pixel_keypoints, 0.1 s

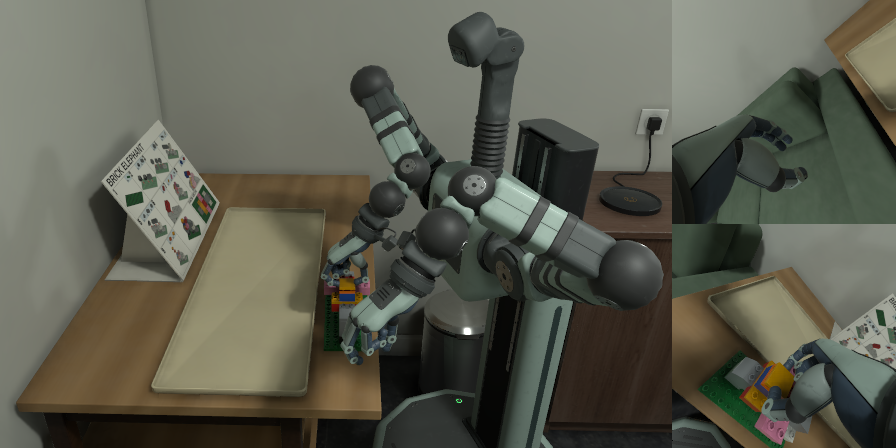R 23 127 1210, 12 91 41, -99 9 9, 17, tips 14 19 91, 14 59 91, 5 38 53, -8 36 47. L 51 182 863, 0 88 48, 90 -21 38, 35, tips 13 -15 104, 20 -63 105, 5 -63 105, -8 -34 55. Base. Camera 1586, 0 -88 -48

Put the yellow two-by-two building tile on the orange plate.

R502512500517591501502592500t501499500i500500500m500500500r500500500 L536583500551676501516695499t500500501i500501500r500500500 B500500500
